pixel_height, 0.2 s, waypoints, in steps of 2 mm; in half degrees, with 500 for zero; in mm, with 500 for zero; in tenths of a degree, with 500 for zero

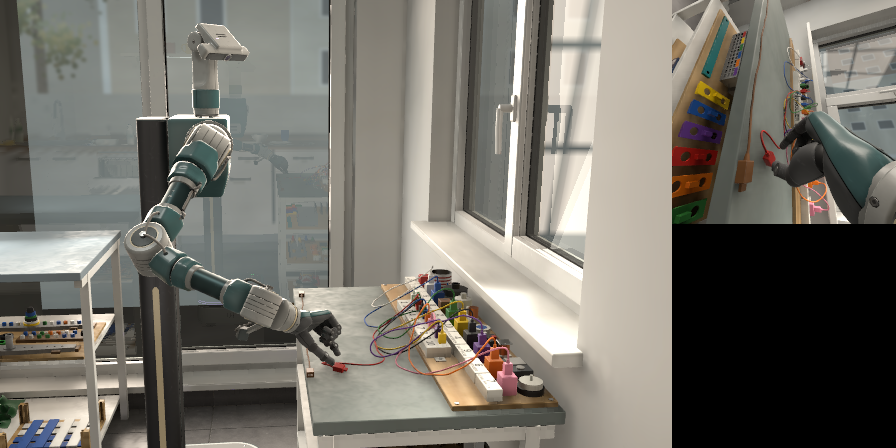R -4 596 1455, 63 77 -9, 33 -17 93, 11, tips 15 29 124, 15 65 125, 6 44 74, -10 40 66, -22 39 59. Base. Camera 1434, 0 20 98, 100 -1 0

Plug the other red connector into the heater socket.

R332361411495503487501t500500500i499500500m500500500r500500500l501500500 B500500500
